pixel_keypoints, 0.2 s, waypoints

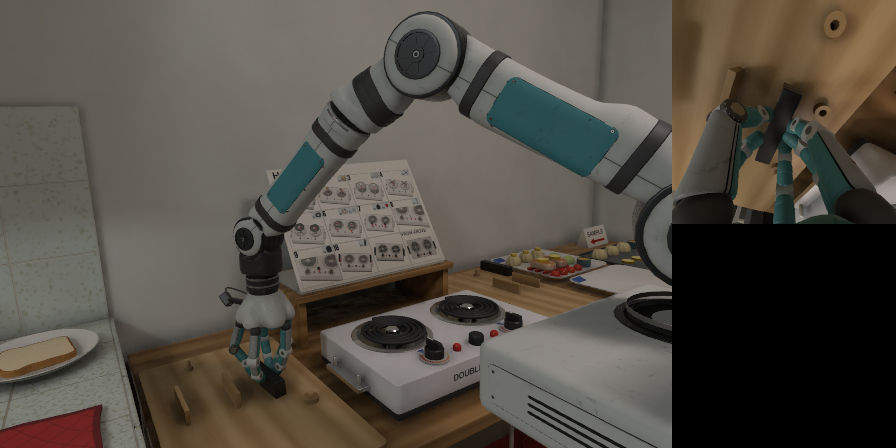R -123 266 838, 5 98 18, 100 -6 5, 17, tips 0 -32 147, 12 -1 149, 3 5 145, -6 10 149, -30 -13 146. Base. Camera 446, -5 -98 -18

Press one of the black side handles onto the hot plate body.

R428614499427706499439704498t500514494i477504485m491487489r512481485l518511492 B500500500
